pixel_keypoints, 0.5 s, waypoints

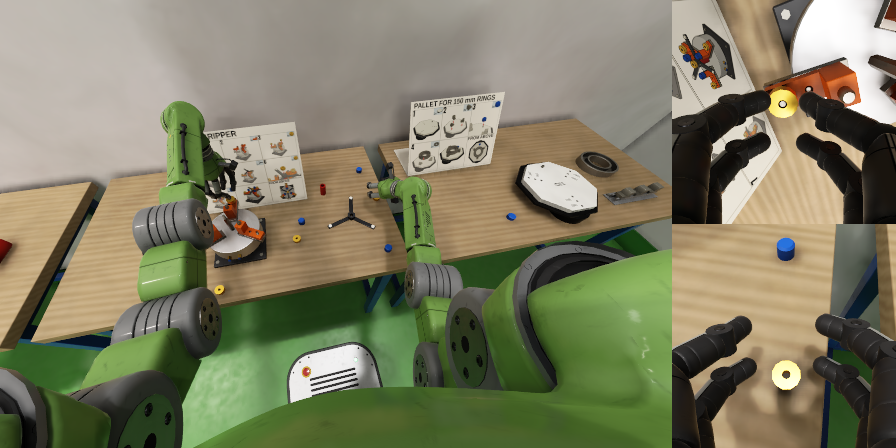R 167 -152 907, -28 -21 94, 93 -31 21, 46, tips 18 -31 147, 18 31 146, -18 31 147, -18 -31 147. L -374 -110 757, 0 56 83, -15 82 -55, 20, tips 18 18 147, 18 -18 147, -18 -18 147, -18 18 147. Base. Camera 739, 0 -56 -83

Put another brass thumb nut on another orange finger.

R553458543535455541543451535t500516497i500481496m500481496r500519496 L372409501387458497393441504t500500500i500500500m500500500r500500500 B500500500
